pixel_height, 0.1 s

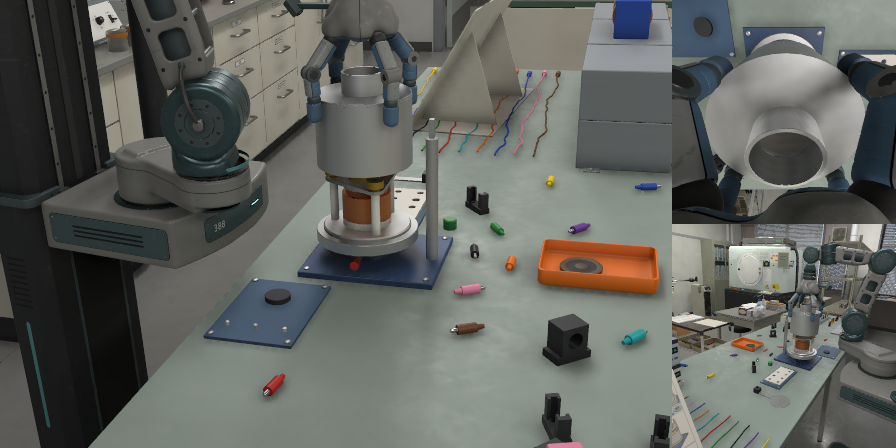R 25 324 1216, 0 100 0, 88 0 47, 133, tips 0 -75 157, 77 0 158, 0 77 158, -75 0 158. Base. Camera 567, -2 39 92, 100 4 0

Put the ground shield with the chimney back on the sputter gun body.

R362109232500500500485t500527500i456502498m504456498r540502498 B500500500
